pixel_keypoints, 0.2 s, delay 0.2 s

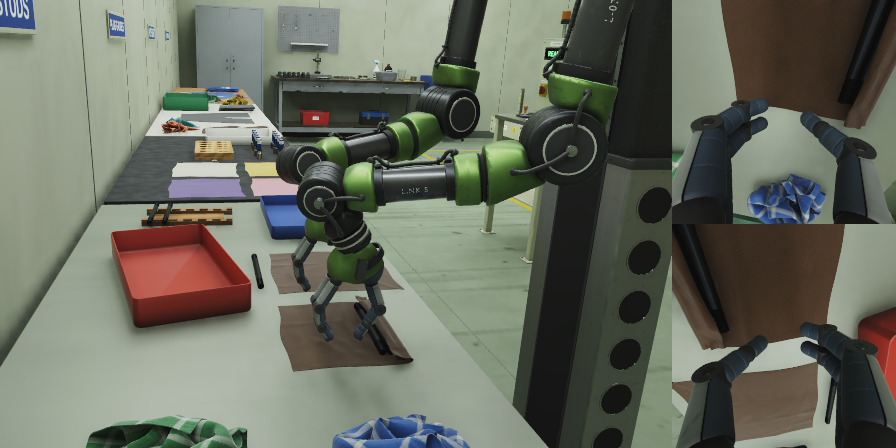R -32 113 1144, -16 95 26, -96 -10 -25, 36, tips 0 -27 146, 12 26 147, -12 26 146. L 12 171 956, -17 95 25, 96 10 24, 35, tips 0 27 145, 12 -25 147, -12 -25 147. Base. Camera 1316, 4 -96 -29

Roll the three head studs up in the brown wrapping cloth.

R468509497478597499448597499t500500499i500500500m500500500 L490565500501669502464668502t500501500i500499500m500500500 B500500500
